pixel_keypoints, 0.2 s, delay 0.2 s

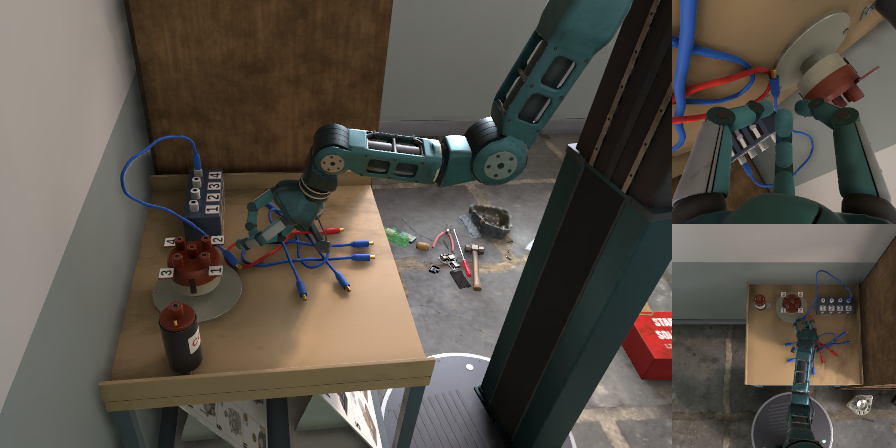R -166 21 985, -84 49 23, -46 -40 -80, 24, tips 0 -23 153, 21 12 152, 12 -7 129. Base. Camera 705, 5 -79 -62

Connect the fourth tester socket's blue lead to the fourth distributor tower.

R458459503417522505400507500t500500500i500500500m500500500 B500500500
